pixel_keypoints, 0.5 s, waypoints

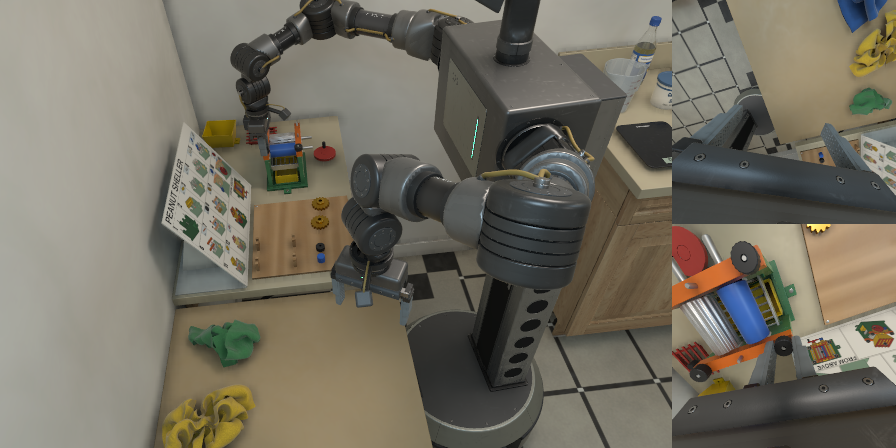R -217 -228 1555, 5 71 70, -4 70 -71, 23. L 63 147 910, 5 71 70, -92 -25 32, 110. Base. Camera 1059, -6 -71 -70

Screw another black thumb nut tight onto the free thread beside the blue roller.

R422336500430384494426389506 L534555500 B500500500
